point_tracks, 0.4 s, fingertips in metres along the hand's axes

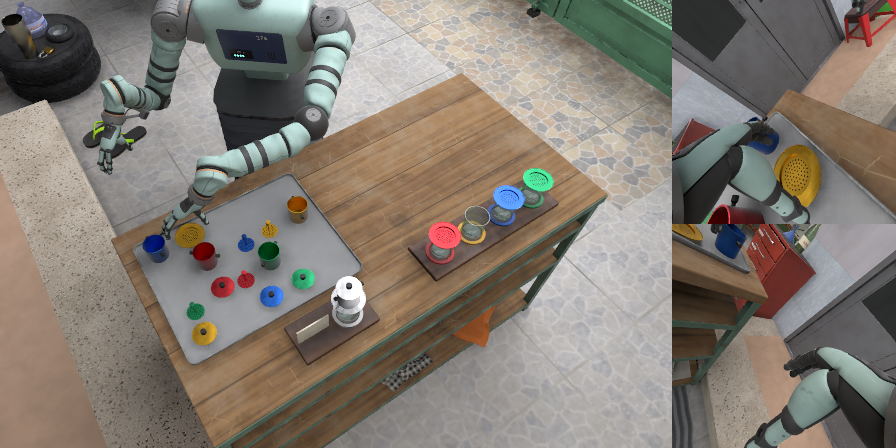R -638 -190 1549, 0 57 82, -44 74 -51, 81, tips 13 -10 103, 18 89 104, 3 90 105. L -388 2 1408, 3 55 83, 89 -40 23, 81, tips 4 -1 105, 18 -110 90, 3 -106 101. Base. Camera 1961, 0 -57 -82
0: (103.5, 129.3, 1.450)
1: (129.2, 147.0, 1.575)
2: (107.0, 170.2, 1.523)
3 thumb: (0.013, -0.010, 0.103)
4 index: (0.018, 0.089, 0.104)
5 middle: (0.003, 0.090, 0.105)
10: (177.6, 197.3, 1.308)
11: (207.9, 216.4, 1.419)
12: (172.1, 231.3, 1.396)
13 thumb: (0.004, -0.001, 0.105)
14 index: (0.018, -0.110, 0.090)
15 middle: (0.003, -0.106, 0.101)
base: (0.000, 0.000, 0.000)

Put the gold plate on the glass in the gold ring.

0: (103.4, 129.2, 1.450)
1: (129.1, 147.0, 1.575)
2: (106.9, 170.1, 1.523)
10: (178.3, 197.9, 1.310)
11: (208.4, 217.1, 1.422)
12: (172.7, 232.0, 1.398)
14 index: (0.018, -0.109, 0.090)
15 middle: (0.003, -0.105, 0.101)
